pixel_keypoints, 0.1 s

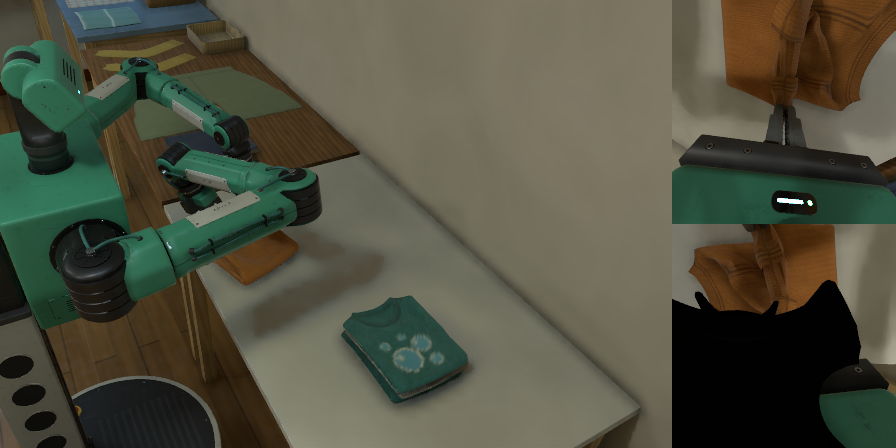R -308 5 1507, 34 74 58, 72 20 -67, 4. L -222 -57 1591, 22 85 48, -72 -19 67, 4. Base. Camera 1045, 4 -79 -61

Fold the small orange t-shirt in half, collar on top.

R354453514375504511378506515 L400412514412470511416472514 B500500500
